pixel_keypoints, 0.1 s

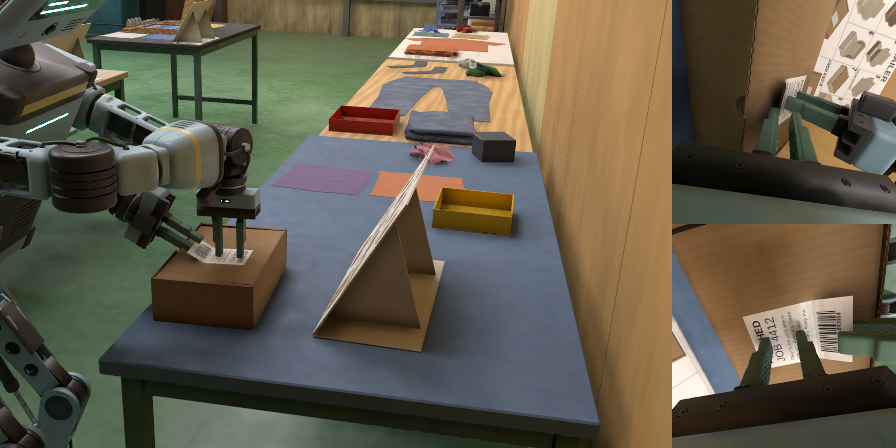R -203 50 1497, -3 94 34, -99 -7 11, 30. L -272 35 1499, 86 51 5, 50 -79 -35, 14. Base. Camera 662, 3 -94 -34

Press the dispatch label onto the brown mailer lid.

R393452501407543501380539501 L300475500358512500350533500 B500500500
